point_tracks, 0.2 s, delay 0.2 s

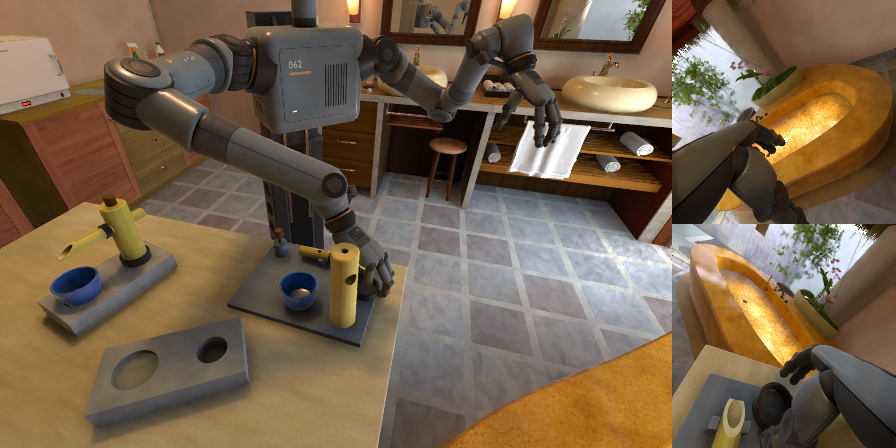R 66 120 699, 0 82 58, 77 37 -52, 72, tips 17 3 123, 28 91 125, 6 91 124, -13 40 67. L 439 -218 767, -1 81 58, -50 -51 70, 96, tips 17 13 122, 29 -106 123, 6 -107 125, -18 -107 121. Base. Camera 553, 1 -81 -58
0: (369.0, 234.2, 0.630)
1: (348.7, 268.6, 0.723)
2: (383.1, 288.1, 0.675)
3: (0.017, 0.003, 0.123)
4: (0.028, 0.091, 0.125)
5: (0.006, 0.091, 0.124)
6: (-0.013, 0.040, 0.067)
10: (537.5, 77.9, 0.697)
11: (497.8, 124.8, 0.807)
12: (541.7, 139.9, 0.726)
13: (0.017, 0.013, 0.122)
14: (0.029, -0.106, 0.123)
15: (0.006, -0.107, 0.125)
16: (-0.018, -0.107, 0.121)
base: (0.000, 0.000, 0.000)

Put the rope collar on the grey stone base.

0: (368.2, 240.3, 0.640)
1: (349.9, 274.4, 0.731)
2: (380.5, 292.0, 0.688)
3: (0.017, 0.007, 0.124)
4: (0.027, 0.087, 0.125)
5: (0.006, 0.088, 0.124)
10: (537.6, 78.1, 0.697)
11: (497.9, 124.9, 0.807)
12: (541.8, 140.0, 0.726)
base: (0.000, 0.000, 0.001)
